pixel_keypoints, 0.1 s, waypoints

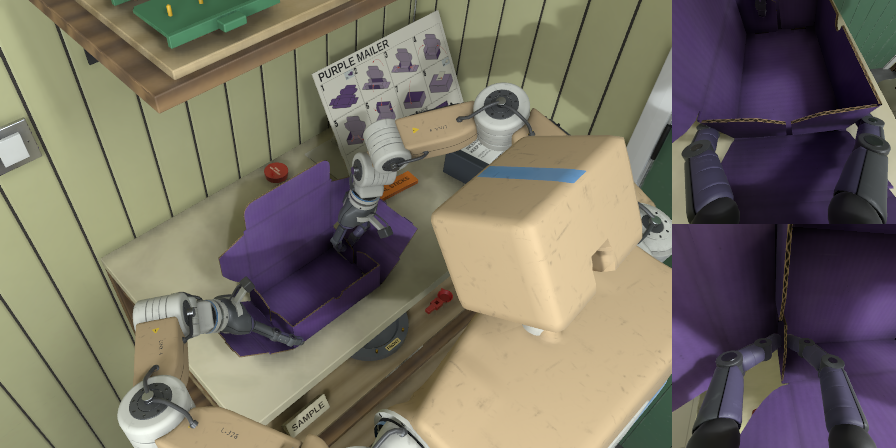R 21 44 1319, -21 63 75, -75 39 -54, 0, tips 0 -9 145, 0 6 145. L -123 173 1224, 60 5 80, 63 59 -51, 126, tips 0 86 139, 0 -77 144. Base. Camera 1053, 0 -67 -74

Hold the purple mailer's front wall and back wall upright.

R523467490517515496500528484t500482500i500520500 L394634502460664501417593502t500477509i500525508 B501500500
